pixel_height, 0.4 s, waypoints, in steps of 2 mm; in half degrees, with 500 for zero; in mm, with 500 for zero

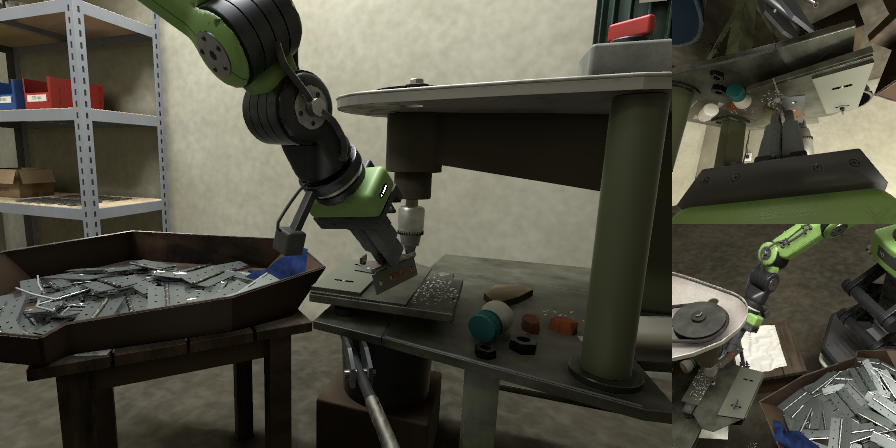R 67 119 511, 51 71 48, -77 12 63, 6. Camera 654, 0 17 99, 100 -1 0

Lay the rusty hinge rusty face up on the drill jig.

R400253266500499499494
